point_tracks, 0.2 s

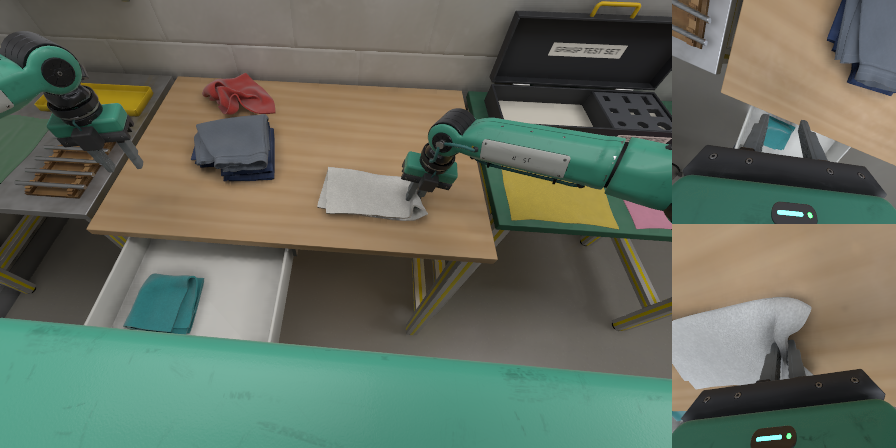R 191 -69 782, -15 51 85, 97 22 4, 11. L -429 -123 639, 0 54 84, 98 -15 10, 44. Base. Head 5 57. Camera 1438, 0 -54 -84
0: (432.4, 162.6, 0.680)
1: (406.5, 193.8, 0.781)
2: (418.5, 196.6, 0.782)
10: (82.5, 112.9, 0.538)
11: (138.9, 160.3, 0.642)
12: (105.6, 164.3, 0.636)
base: (0.000, 0.000, 0.000)
head: (0.086, 0.996)

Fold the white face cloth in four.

0: (431.4, 163.7, 0.683)
1: (406.9, 195.0, 0.784)
2: (416.9, 197.3, 0.785)
10: (82.6, 112.9, 0.538)
11: (139.0, 160.2, 0.643)
12: (105.7, 164.3, 0.636)
